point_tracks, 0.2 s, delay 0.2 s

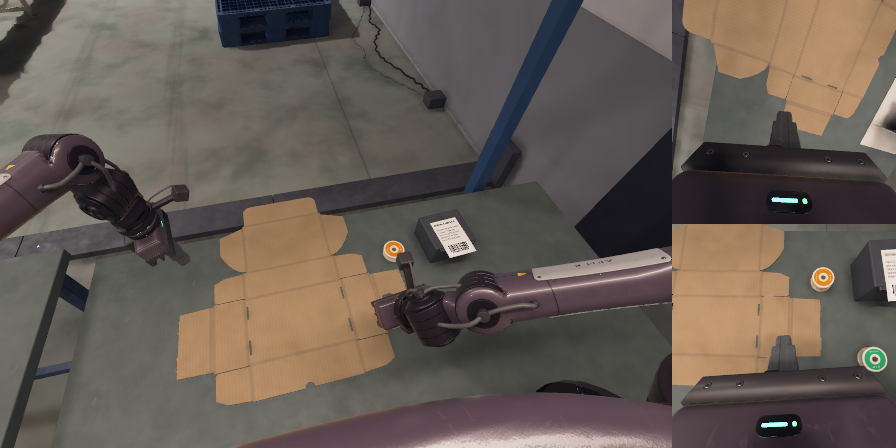R 112 160 697, -16 9 98, 94 -28 18, 0. L -320 71 686, 20 57 80, 44 68 -59, 0. Base. Head -13 53. Camera 796, 0 -60 -80
0: (409.4, 307.4, 0.579)
1: (383.5, 299.8, 0.696)
2: (392.1, 296.8, 0.699)
10: (143.5, 224.8, 0.590)
11: (182.4, 260.8, 0.680)
12: (180.8, 253.7, 0.692)
base: (0.000, 0.000, 0.000)
head: (-0.226, 0.926)

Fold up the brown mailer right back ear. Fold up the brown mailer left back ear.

0: (407.2, 312.5, 0.598)
1: (382.3, 304.3, 0.714)
2: (390.9, 301.3, 0.718)
10: (149.2, 232.7, 0.609)
11: (186.4, 266.6, 0.699)
12: (184.8, 259.6, 0.711)
